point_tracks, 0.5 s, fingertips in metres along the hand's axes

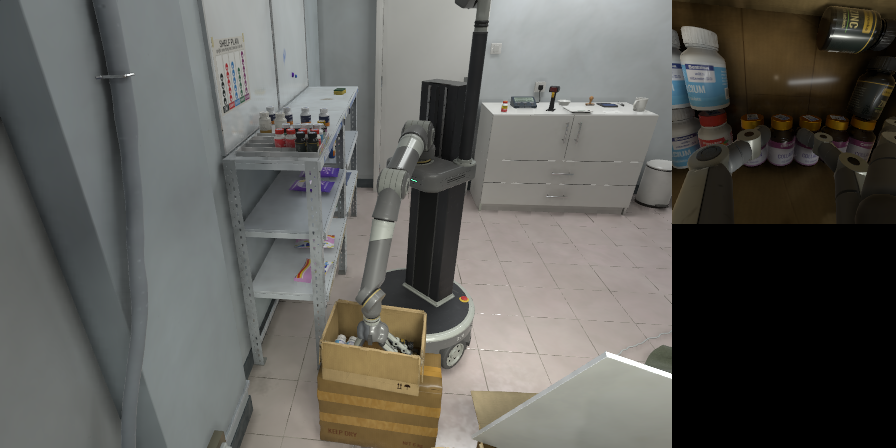R 144 496 1513, 10 89 44, 97 2 -25, 35, tips 0 -30 176, 30 124 157, 0 28 178, -30 125 157. Base. Camera 1577, -3 -89 -46
0: (371.9, 331.6, 1.459)
1: (366.4, 355.8, 1.520)
2: (381.0, 357.4, 1.506)
3 thumb: (0.000, -0.030, 0.176)
4 index: (0.030, 0.124, 0.157)
5 middle: (0.000, 0.028, 0.178)
6 ring: (-0.030, 0.125, 0.157)
base: (0.000, 0.000, 0.000)

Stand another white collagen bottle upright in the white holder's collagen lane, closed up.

0: (371.6, 337.0, 1.472)
1: (366.1, 360.9, 1.532)
2: (380.6, 362.5, 1.518)
6 ring: (-0.030, 0.124, 0.158)
